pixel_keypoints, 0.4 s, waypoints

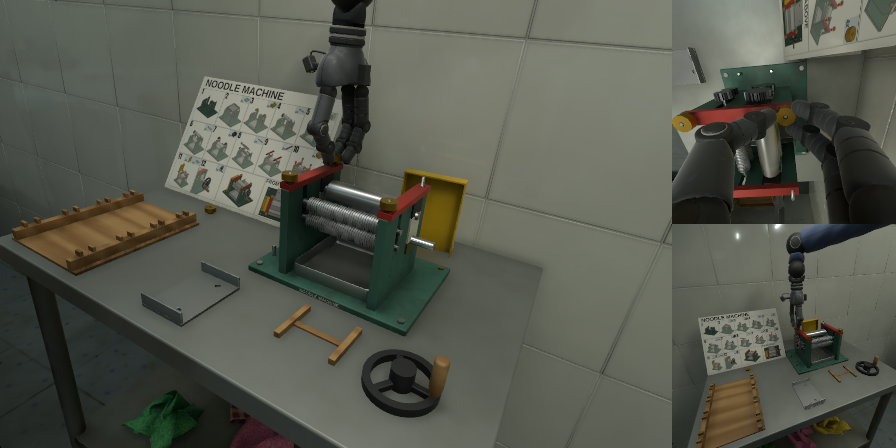R 1 -132 751, -9 91 41, 63 -27 73, 14, tips 0 -20 177, 15 18 178, -15 13 178. Camera 1193, 8 -91 -42

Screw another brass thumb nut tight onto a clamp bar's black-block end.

R506285499499393488501385510t500494500i500506499m500509500
